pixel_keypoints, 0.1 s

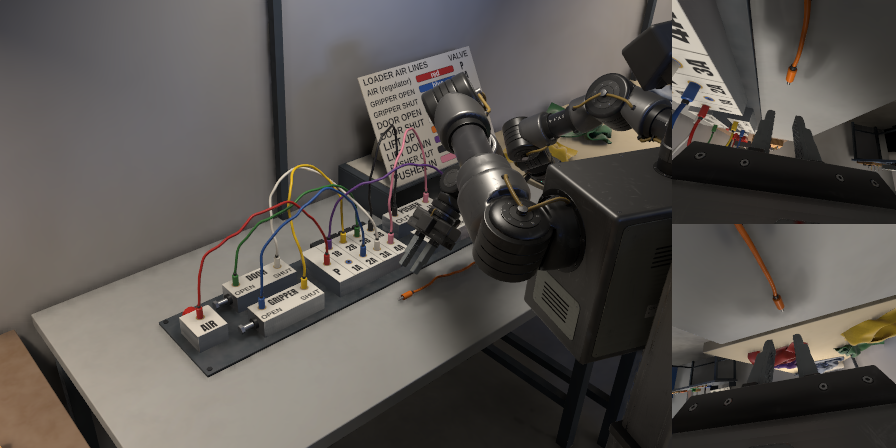R 583 -84 1867, 54 42 73, -57 -46 68, 26. L 166 90 1585, -54 84 4, 61 42 -67, 26. Base. Camera 1002, 0 -85 -53

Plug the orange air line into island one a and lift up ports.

R704426508727460508712450508 L603499507580572505566558505 B500500500
